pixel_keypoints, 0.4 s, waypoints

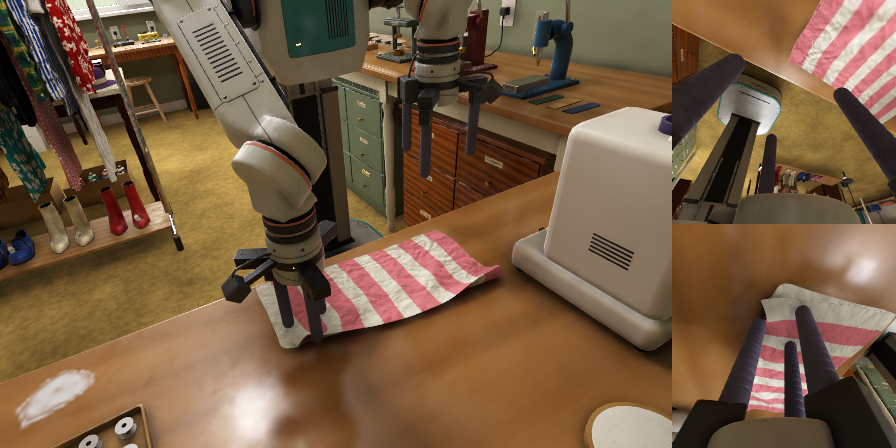R -39 138 577, 9 84 54, -99 4 10, 42. L 170 -121 704, 9 84 54, -40 53 -75, 114. Camera 1202, -10 -84 -54

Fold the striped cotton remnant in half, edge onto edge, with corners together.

R459551506492648505449651504 L599290501587420500604374500
